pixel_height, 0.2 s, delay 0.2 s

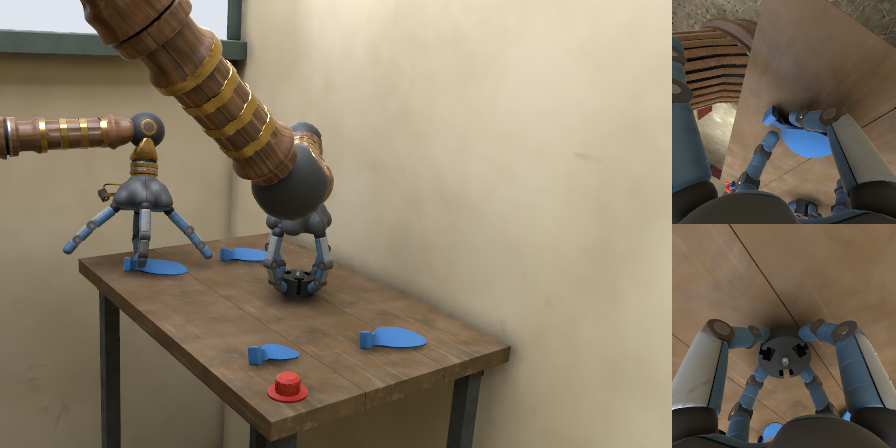R -43 515 1422, 3 100 0, 74 -2 -67, 65, tips 0 -41 178, 42 0 178, 0 43 178, -43 0 178. L -386 524 1506, 4 94 -35, -35 34 87, 29, tips 0 24 179, 146 0 157, 0 -24 179, -146 0 157. Base. Camera 550, 2 27 96, 100 -7 0

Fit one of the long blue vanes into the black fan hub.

R296282026500503500485t500526488i462500481m500463482r539500480 L139259025500500500505t500505502i500500501m500500500r500500500 B500500500
